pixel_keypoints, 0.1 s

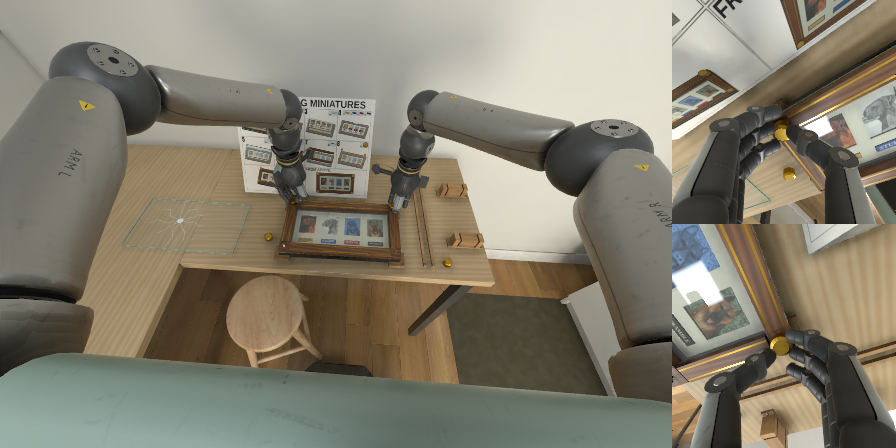R 188 -60 776, 0 56 83, 34 -78 53, 14, tips 0 -18 144, 23 11 146, 0 13 147, -23 8 145. L -129 -85 789, -3 56 83, 75 56 -35, 12, tips 0 12 142, 23 -12 145, 0 -18 147, -23 -10 144. Base. Head 4 54. Camera 654, 0 -58 -82

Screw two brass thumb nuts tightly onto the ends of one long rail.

R568428501559473506560466496t500508497i500495498m500495498r500499499 L453416505461462507457457502t500500500i500500500m500506498r500498501 B500500500 E499500
